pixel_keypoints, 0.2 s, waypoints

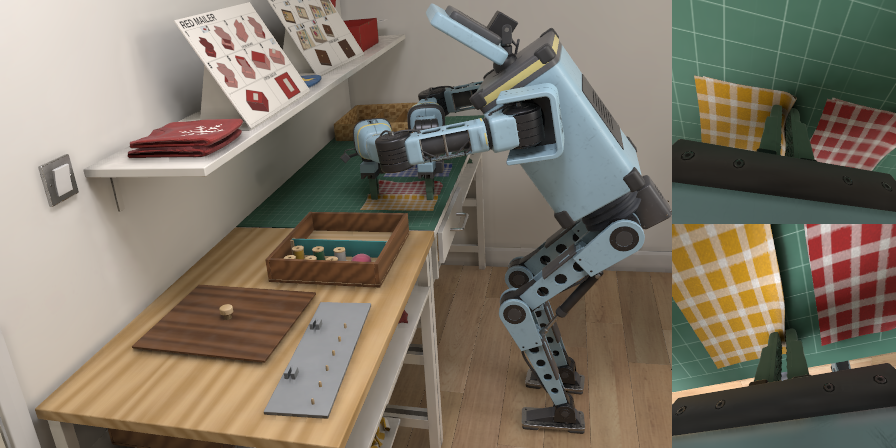R 296 -90 2122, 11 92 37, 31 -38 87, 8. L 126 -94 2180, 11 92 38, 32 -39 86, 8. Base. Camera 749, -11 -92 -37

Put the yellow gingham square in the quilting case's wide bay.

R591402499592458501593454497 L534403499538454497537458500 B500501500
